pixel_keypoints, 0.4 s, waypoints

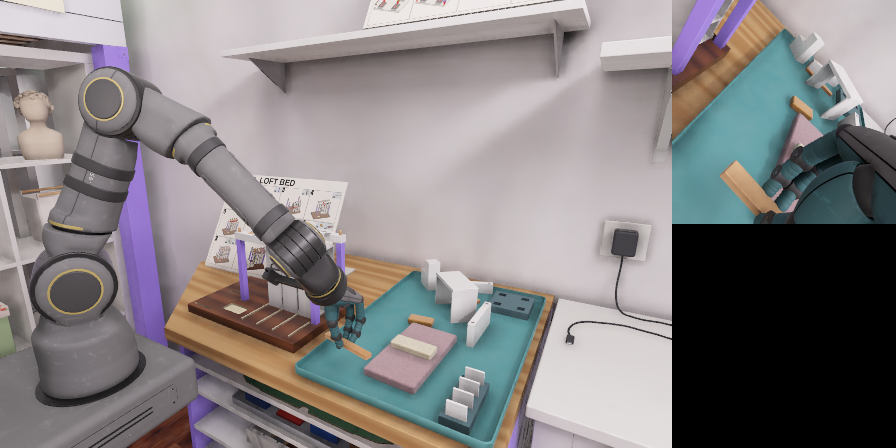R 15 192 686, 2 96 26, 69 -20 69, 10, tips 13 26 105, 20 50 106, 5 49 106. Base. Camera 438, -2 -97 -26

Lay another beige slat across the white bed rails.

R507568500504671505512664495t501508498i500498500m500497499 B500500500
